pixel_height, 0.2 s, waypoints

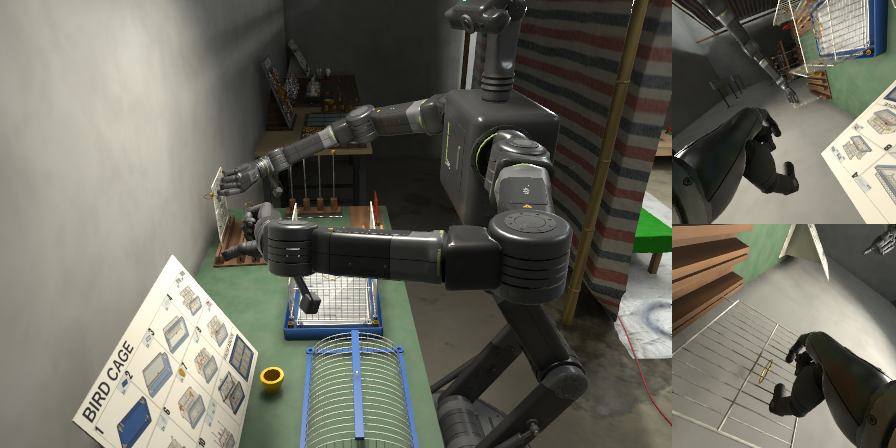R -381 558 1395, -98 17 -7, 7 0 -100, 23, tips 17 20 107, 17 72 108, 6 44 63, -10 42 56, -22 42 51. L -183 408 756, -85 36 39, -42 1 -91, 27, tips 16 -18 107, 16 -76 107, 6 -44 74, -10 -40 66, -21 -39 60. Base. Camera 752, -1 44 90, 100 2 0

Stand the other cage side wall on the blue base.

R214177229500501501485t500506498i501492497m500500500r500500500l501500500 L237242345500500500501t500501500i500500500m500500500r500500500l500500499 B500500500
